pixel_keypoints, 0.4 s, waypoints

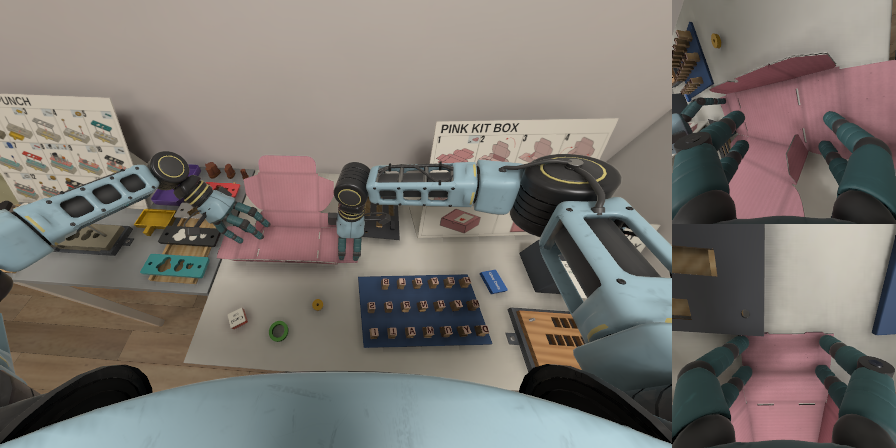R 35 50 634, 0 57 82, -3 82 -57, 73, tips 19 -44 131, 19 45 130, -19 44 130, -19 -45 129. L -221 20 603, 59 58 56, -75 16 64, 81, tips 19 49 131, 19 -49 131, -19 -49 131, -19 49 132. Base. Head 0 56. Camera 567, 0 -56 -83

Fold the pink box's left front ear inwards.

R514491514511510508512549517t500501501i500499501m500500501r500502500 L356485468392525486417503505i500501500m500501500r500500500 B500500500 E500499
